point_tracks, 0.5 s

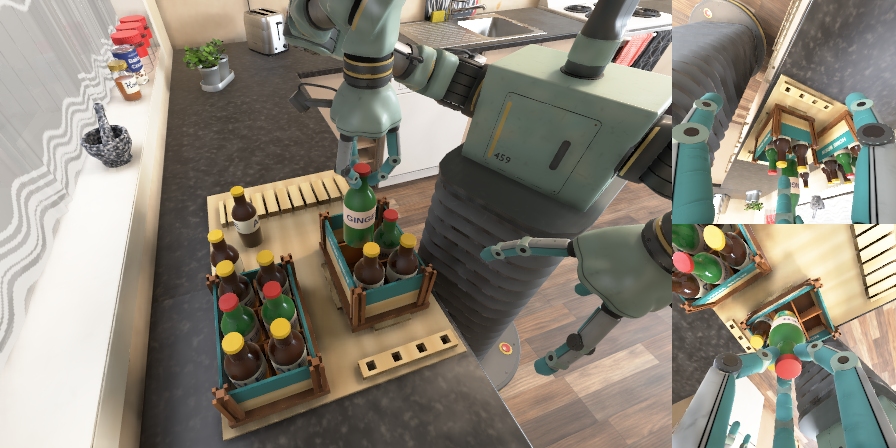R 40 -75 498, 1 69 72, 65 -56 52, 17, tips 0 -13 145, 18 11 146, -13 8 145. L 264 97 407, -23 49 84, -27 80 -53, 142, tips 0 82 147, 71 -41 147, -71 -40 147. Base. Camera 607, -2 -69 -72
0: (364.8, 101.2, 0.411)
1: (353.3, 180.9, 0.488)
2: (367.7, 169.6, 0.508)
3: (0.000, -0.013, 0.145)
4: (0.018, 0.011, 0.146)
5: (-0.013, 0.008, 0.145)
10: (635.7, 262.5, 0.306)
11: (545.5, 363.6, 0.364)
12: (535.3, 245.1, 0.450)
13: (0.000, 0.082, 0.147)
14: (0.071, -0.041, 0.147)
15: (-0.071, -0.040, 0.147)
base: (0.000, 0.000, 0.000)

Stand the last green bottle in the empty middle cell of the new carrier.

0: (363.9, 112.2, 0.422)
1: (352.9, 188.9, 0.498)
2: (367.2, 177.5, 0.518)
3: (0.000, 0.012, 0.129)
4: (-0.015, -0.010, 0.120)
5: (0.019, -0.008, 0.120)
10: (634.3, 261.7, 0.306)
11: (544.7, 362.9, 0.364)
12: (534.6, 244.7, 0.451)
15: (-0.071, -0.041, 0.147)
